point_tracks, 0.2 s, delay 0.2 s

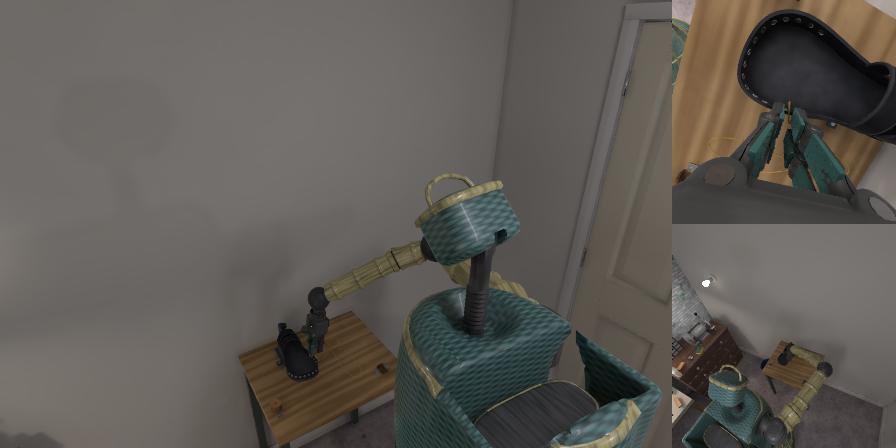R -83 497 1679, -8 93 36, -57 -34 75, 12. Camera 1313, -5 -89 -45
0: (316.2, 321.8, 1.636)
1: (316.5, 349.3, 1.667)
2: (312.2, 344.9, 1.691)

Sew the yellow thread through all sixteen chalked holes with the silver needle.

0: (320.3, 326.3, 1.658)
1: (320.9, 353.3, 1.690)
2: (316.6, 348.8, 1.714)
